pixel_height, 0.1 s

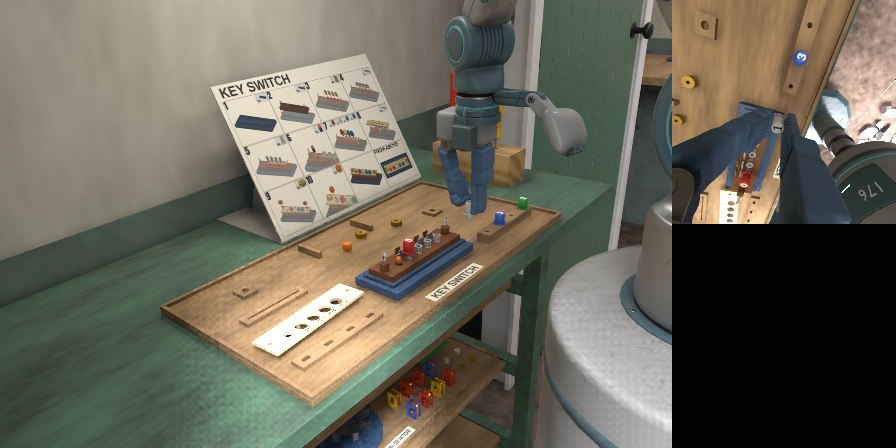R 199 355 862, 1 100 -1, 73 -2 -68, 15. Camera 442, -2 40 92, 100 6 0

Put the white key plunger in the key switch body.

R449205101499500500494
